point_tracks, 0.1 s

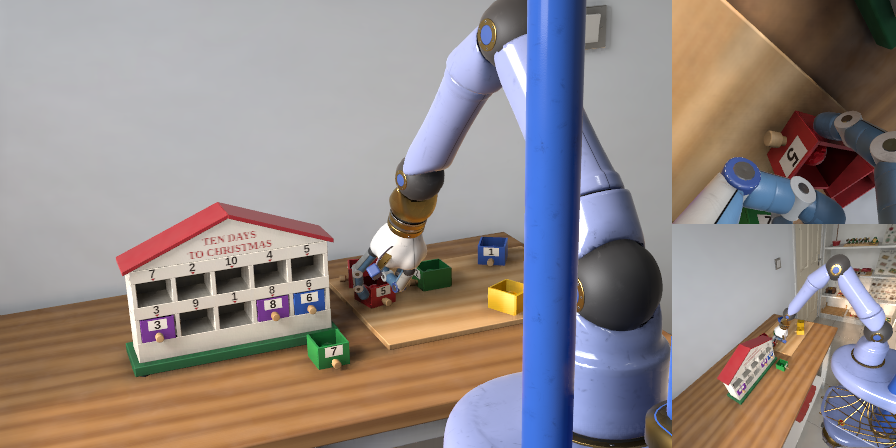R 83 116 1677, -18 75 64, -49 -63 61, 49, tips 0 29 102, 30 16 148, -31 16 148. Base. Camera 683, -5 -95 -32
0: (400.1, 239.3, 1.600)
1: (395.4, 306.3, 1.656)
2: (374.0, 278.6, 1.698)
3: (0.000, 0.029, 0.102)
4: (0.030, 0.016, 0.148)
5: (-0.031, 0.016, 0.148)
base: (0.000, 0.000, 0.000)

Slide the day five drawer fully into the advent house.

0: (400.1, 232.0, 1.596)
1: (393.0, 296.2, 1.656)
2: (376.1, 274.6, 1.689)
4: (0.021, 0.014, 0.146)
5: (-0.021, 0.014, 0.146)
